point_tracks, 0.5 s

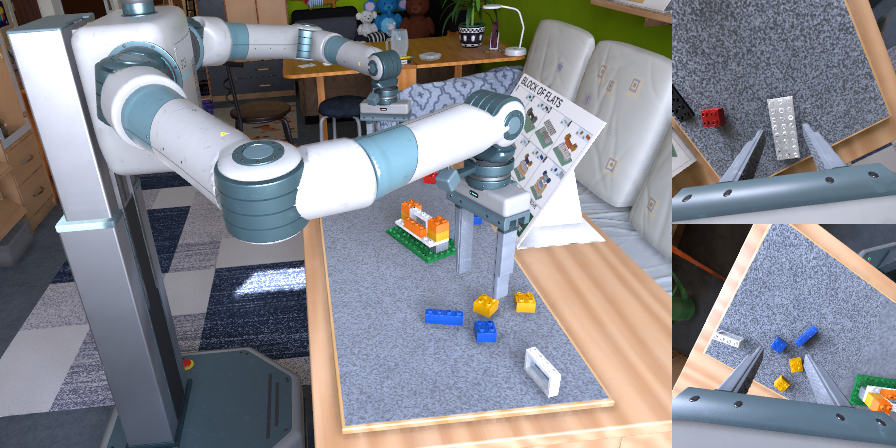R 230 84 897, 6 88 47, -47 -39 79, 75. L 140 -177 1566, 6 88 46, -95 -8 29, 68. Base. Camera 630, -6 -88 -47
0: (484.7, 208.1, 0.840)
1: (501.0, 290.2, 0.859)
2: (460.8, 262.6, 0.934)
10: (384.7, 117.1, 1.510)
11: (370.2, 158.4, 1.579)
12: (401.5, 160.0, 1.553)
base: (0.000, 0.000, 0.000)

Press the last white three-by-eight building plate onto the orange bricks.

10: (384.6, 125.2, 1.522)
11: (370.2, 165.9, 1.590)
12: (401.2, 167.5, 1.565)
